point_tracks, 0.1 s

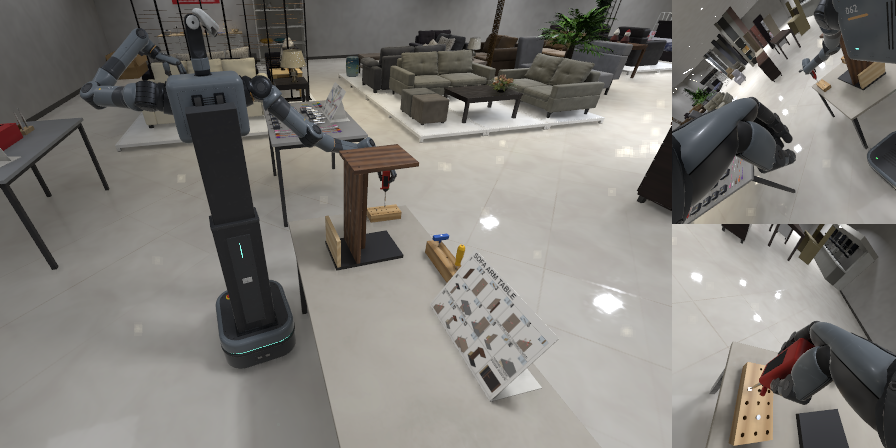R 274 -251 1906, 3 83 55, 98 8 -17, 35, tips 17 25 123, 26 76 125, 6 77 125, -15 70 121. L -784 -712 1708, 13 81 56, -97 23 -10, 11, tips 17 -33 124, 25 -60 125, 6 -60 125, -14 -60 120. Base. Camera 1799, -1 -83 -56
0: (385.6, 157.5, 1.839)
1: (379.4, 177.5, 1.911)
2: (389.5, 178.1, 1.901)
3: (0.017, 0.025, 0.123)
4: (0.026, 0.076, 0.125)
5: (0.006, 0.077, 0.125)
6: (-0.015, 0.070, 0.121)
10: (167.5, 53.4, 1.641)
11: (174.3, 80.4, 1.707)
12: (180.5, 79.2, 1.710)
13: (0.017, -0.033, 0.124)
14: (0.025, -0.060, 0.125)
15: (0.006, -0.060, 0.125)
16: (-0.014, -0.060, 0.120)
base: (0.000, 0.000, 0.000)

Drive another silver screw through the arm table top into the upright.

0: (385.5, 158.1, 1.841)
1: (380.8, 178.1, 1.911)
2: (388.1, 178.6, 1.904)
3: (0.024, 0.068, 0.103)
4: (0.024, 0.046, 0.115)
5: (0.006, 0.058, 0.118)
10: (167.2, 53.5, 1.640)
11: (174.0, 80.4, 1.707)
12: (180.3, 79.2, 1.710)
14: (0.024, -0.061, 0.125)
16: (-0.014, -0.060, 0.121)
